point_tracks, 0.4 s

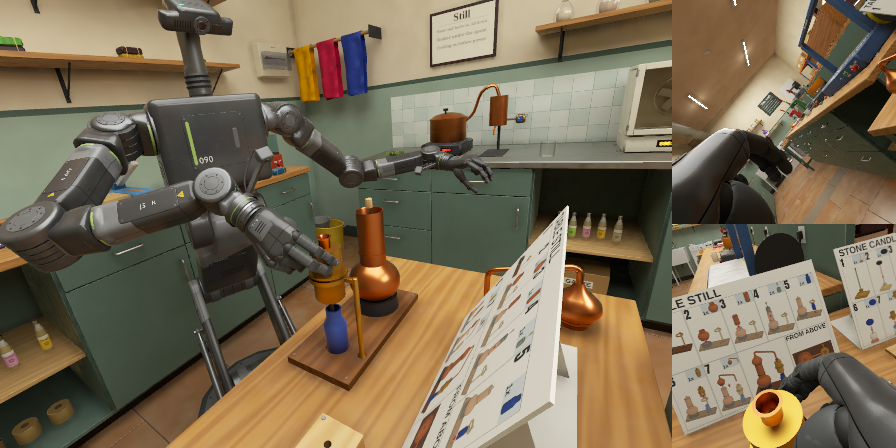R -21 59 563, 76 50 42, 31 28 -91, 49, tips 15 12 125, 23 76 126, 6 76 125, -10 43 56, -22 42 51. L 474 -131 1056, 59 78 -22, -20 40 89, 54, tips 15 -12 124, 24 -81 125, 7 -82 126, -10 -40 66, -22 -39 59. Base. Camera 446, -11 -94 -33
0: (264.9, 221.8, 0.513)
1: (317.8, 249.4, 0.595)
2: (328.9, 264.3, 0.532)
3: (0.015, 0.012, 0.125)
4: (0.023, 0.076, 0.126)
5: (0.006, 0.076, 0.125)
6: (-0.010, 0.043, 0.056)
7: (-0.022, 0.042, 0.051)
10: (455.3, 156.2, 1.082)
11: (473.2, 188.7, 1.089)
12: (486.7, 177.1, 1.023)
13: (0.015, -0.012, 0.124)
14: (0.024, -0.081, 0.125)
15: (0.007, -0.082, 0.126)
16: (-0.010, -0.040, 0.066)
17: (-0.022, -0.039, 0.059)
base: (0.000, 0.000, 0.000)

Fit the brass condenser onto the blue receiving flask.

0: (265.3, 223.5, 0.515)
1: (317.8, 250.6, 0.597)
2: (329.3, 266.1, 0.532)
3: (0.015, 0.010, 0.125)
4: (0.023, 0.078, 0.126)
5: (0.006, 0.078, 0.125)
6: (-0.010, 0.042, 0.056)
7: (-0.021, 0.041, 0.051)
10: (455.2, 156.2, 1.083)
11: (473.2, 188.6, 1.089)
12: (486.7, 177.0, 1.023)
17: (-0.021, -0.039, 0.059)
